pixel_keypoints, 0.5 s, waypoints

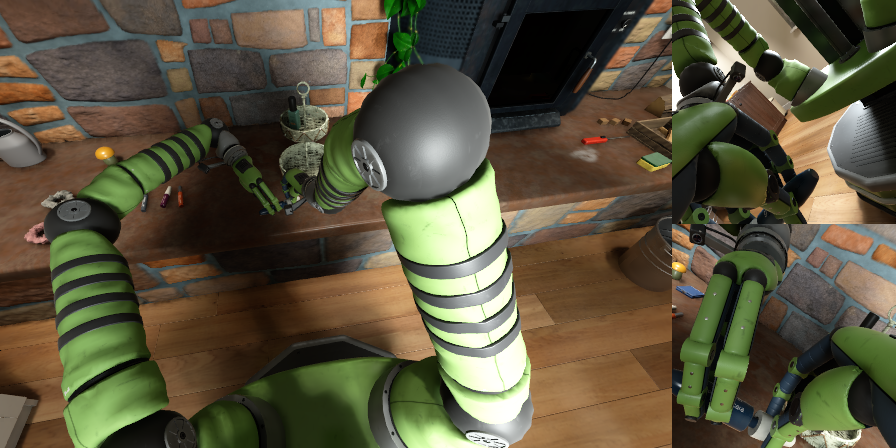R -126 -73 809, -24 33 91, -45 -87 20, 15, tips 15 26 147, 24 56 145, 7 55 144. L -184 -46 786, 42 71 56, -56 -28 78, 20, tips 15 -25 147, 24 -60 144, 6 -61 144. Camera 761, 0 -61 -79

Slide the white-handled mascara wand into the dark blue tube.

R459428499458465499454456497t503516500i497486494m500497499 L409423500433473493437476508t501486499i497512495m500506497
